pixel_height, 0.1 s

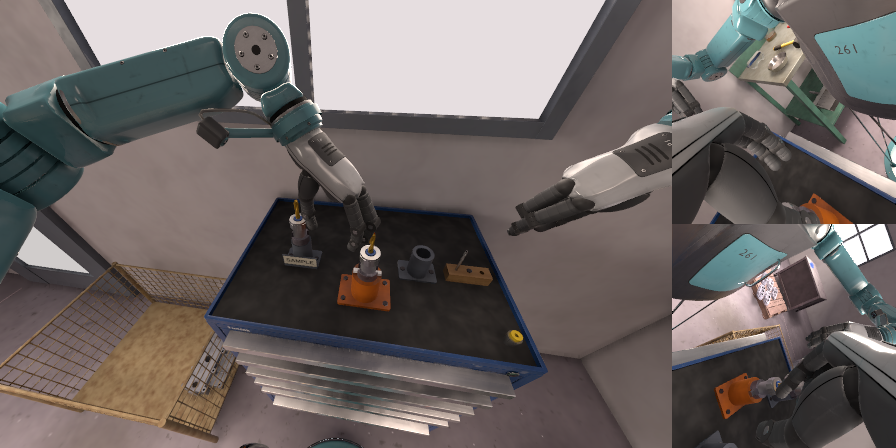R 266 204 225, -14 94 32, -97 -6 -24, 17, tips 15 25 125, 15 69 126, 7 43 74. L -5 228 243, -1 100 1, -85 -1 52, 58, tips 16 -10 125, 21 -83 126, 4 -83 126. Base. Camera 480, 0 66 75, 100 0 0

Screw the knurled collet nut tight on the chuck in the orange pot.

R531226276500500500501t500500500i500500500m500500500 L310238257499485500499t500501500i500500500m500500500 B500500500
